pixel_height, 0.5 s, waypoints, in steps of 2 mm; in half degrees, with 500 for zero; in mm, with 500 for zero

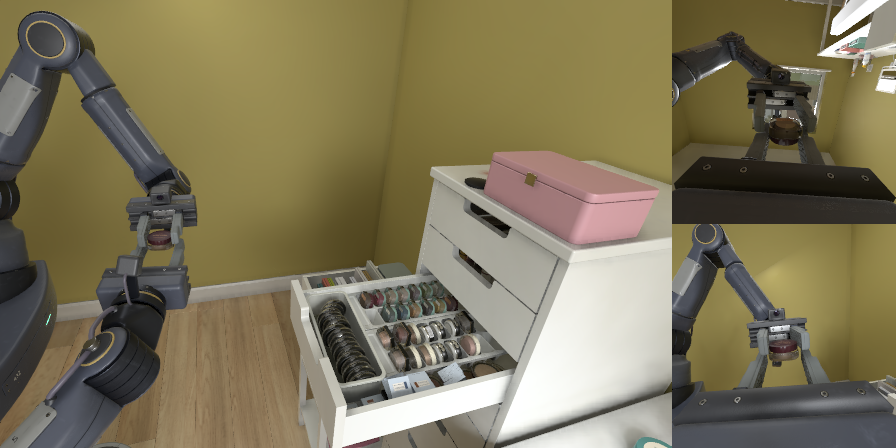R -270 326 529, -17 -14 98, 98 0 17, 47. L -266 301 521, 31 0 -95, 95 0 31, 37. Camera 1393, 3 45 89, 100 -7 0

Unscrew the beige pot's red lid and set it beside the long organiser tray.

R160247533500501500481 L158236546500499500463
